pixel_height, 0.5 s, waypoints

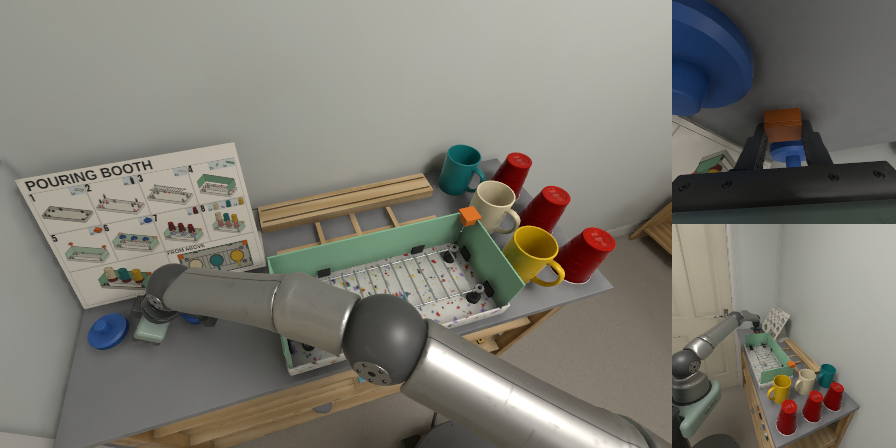R -399 661 252, -56 83 2, -3 0 -100, 37. Base. Camera 682, -1 78 62, 100 1 0

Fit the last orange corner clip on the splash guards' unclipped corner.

R160331030500504500497 B500500500
